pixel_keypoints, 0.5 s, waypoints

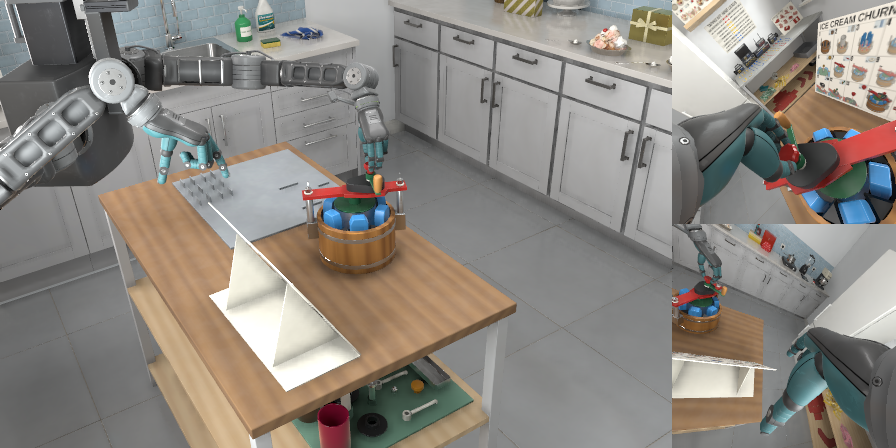R -262 -90 1240, 5 86 51, 99 -9 5, 72, tips 15 -12 123, 16 105 124, 7 44 75, -10 40 66. L 92 -158 1747, 6 86 51, -29 -47 83, 21, tips 17 -29 124, 23 -67 125, 6 -62 125, -10 -43 55. Base. Camera 1035, -6 -86 -51

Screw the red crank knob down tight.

R347335500334429500381422500t500500500i500500500m500500500r500500499 L532344498532404495534411501t493473489i499515495m500510495r500501500 B500500500
